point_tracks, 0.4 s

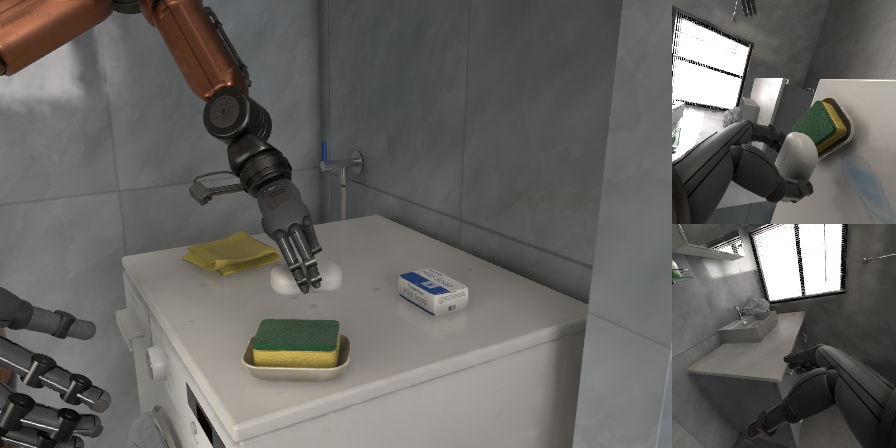R -152 84 371, 79 38 48, 40 27 -88, 81, tips 13 -10 103, 18 89 104, 3 90 105, -11 90 102. L -41 61 753, 34 89 32, -30 -21 93, 49, tips 13 -7 105, 20 -69 105, 5 -69 105, -9 -36 47. Camera 368, -1 -96 -28
0: (-150.2, 298.8, 0.313)
1: (79.8, 327.4, 0.415)
2: (86.5, 407.4, 0.327)
3: (0.013, -0.010, 0.103)
4: (0.018, 0.089, 0.104)
5: (0.003, 0.090, 0.105)
6: (-0.011, 0.090, 0.102)
10: (264.2, 184.3, 0.716)
11: (294.3, 265.4, 0.785)
12: (308.5, 281.8, 0.721)
13: (0.013, -0.007, 0.105)
14: (0.020, -0.069, 0.105)
15: (0.005, -0.069, 0.105)
16: (-0.009, -0.036, 0.047)

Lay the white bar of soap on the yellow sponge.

10: (253.2, 199.5, 0.683)
11: (292.6, 287.5, 0.737)
12: (291.2, 303.7, 0.684)
13: (0.012, -0.030, 0.101)
14: (0.019, -0.059, 0.104)
15: (0.005, -0.058, 0.103)
16: (-0.009, -0.037, 0.047)
